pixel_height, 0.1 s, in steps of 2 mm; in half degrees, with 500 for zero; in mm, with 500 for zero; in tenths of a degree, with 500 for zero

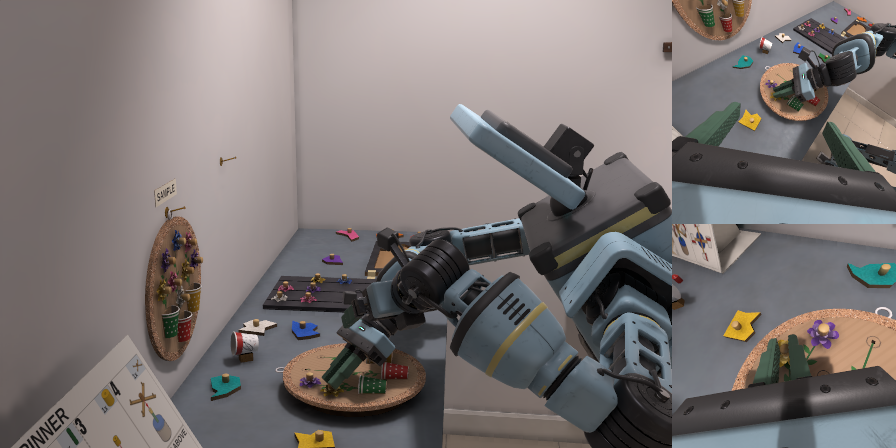R -15 660 1320, -66 63 -40, -52 0 86, 13. L 68 457 1135, -29 58 76, 93 -1 36, 110. Base. Camera 1506, 0 26 97, 100 1 0

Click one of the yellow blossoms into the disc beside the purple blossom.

R331379422501500499499 L381314524 B500500500
